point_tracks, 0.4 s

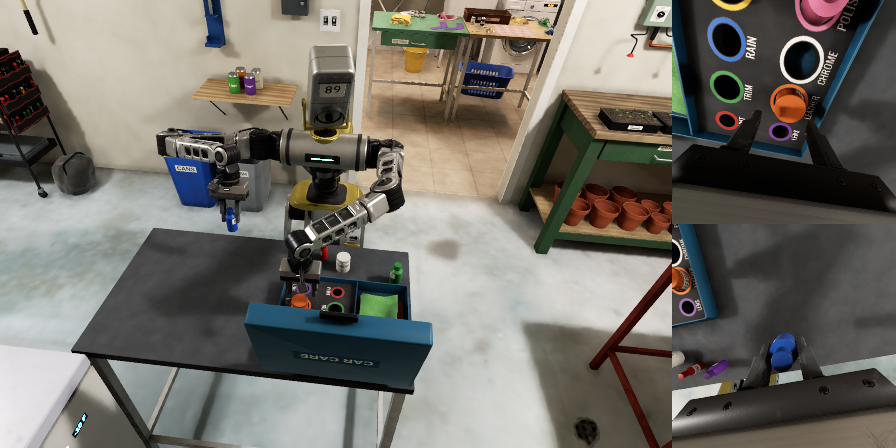R -334 -19 1306, -6 90 43, -100 -8 4, 33. L -100 197 1213, -3 69 72, -100 -9 5, 62. Base. Camera 1040, 4 -76 -65
0: (227.9, 181.6, 1.254)
1: (238.2, 217.8, 1.305)
2: (221.9, 216.5, 1.308)
10: (299.6, 264.5, 1.127)
11: (287.5, 288.3, 1.215)
12: (314.8, 290.9, 1.211)
base: (0.000, 0.000, 0.000)

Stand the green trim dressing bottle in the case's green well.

0: (228.0, 181.5, 1.254)
1: (237.7, 217.7, 1.305)
2: (222.5, 216.4, 1.307)
10: (310.7, 254.5, 1.121)
11: (297.5, 279.7, 1.208)
12: (325.0, 282.3, 1.204)
